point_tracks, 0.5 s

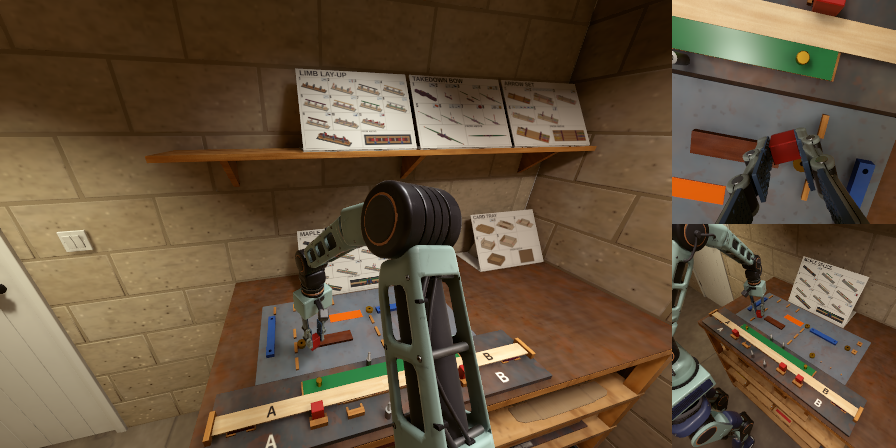R -65 349 690, -1 92 40, -77 25 -59, 29. Base. Camera 691, 0 -92 -39
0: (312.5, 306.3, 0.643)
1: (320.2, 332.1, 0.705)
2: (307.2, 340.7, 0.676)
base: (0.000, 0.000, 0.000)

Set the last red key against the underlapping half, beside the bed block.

0: (338.8, 333.7, 0.551)
1: (345.1, 364.0, 0.604)
2: (332.1, 369.3, 0.591)
